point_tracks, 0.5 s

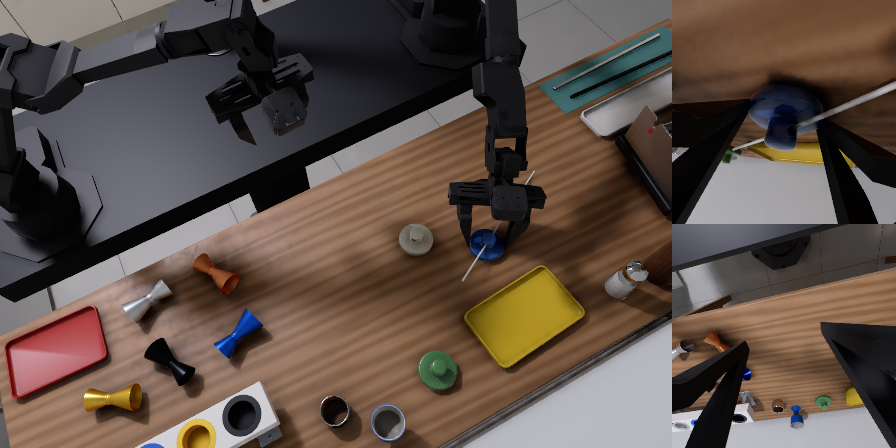R -97 -145 790, 9 51 86, 87 -47 18, 65. L 262 31 880, 0 87 49, 99 5 -9, 59. Camera 826, -7 -46 -88
0: (254.5, 70.5, 0.687)
1: (247.8, 141.5, 0.782)
2: (296.3, 117.9, 0.797)
10: (497.2, 177.7, 0.822)
11: (509.7, 242.4, 0.877)
12: (463.1, 239.9, 0.884)

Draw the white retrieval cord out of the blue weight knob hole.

0: (260.4, 94.0, 0.681)
1: (262.6, 155.8, 0.784)
2: (305.0, 137.9, 0.786)
10: (495.6, 175.2, 0.800)
11: (509.6, 234.5, 0.868)
12: (464.7, 233.1, 0.880)
